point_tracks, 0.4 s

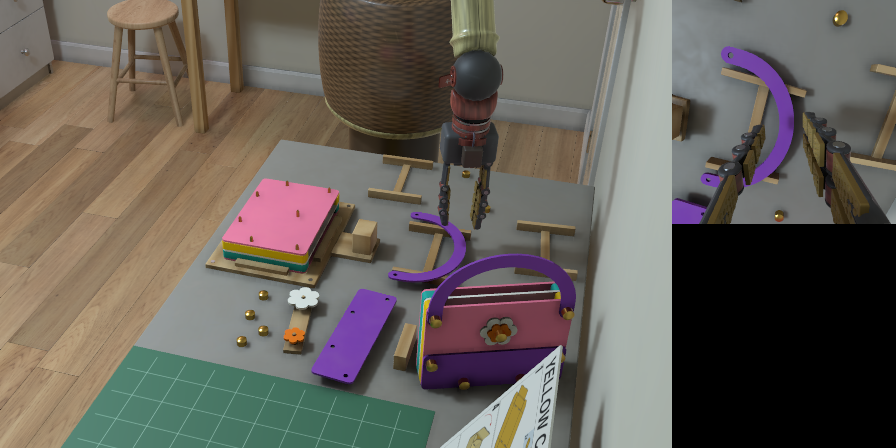R 228 -19 1582, -1 81 59, 100 -2 4, 44. Base. Camera 973, 0 -82 -57
0: (466.1, 156.5, 1.512)
1: (442.2, 213.0, 1.581)
2: (477.1, 212.5, 1.583)
base: (0.000, 0.000, 0.000)

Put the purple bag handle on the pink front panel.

0: (467.3, 156.3, 1.512)
1: (443.6, 213.0, 1.581)
2: (478.4, 212.3, 1.583)
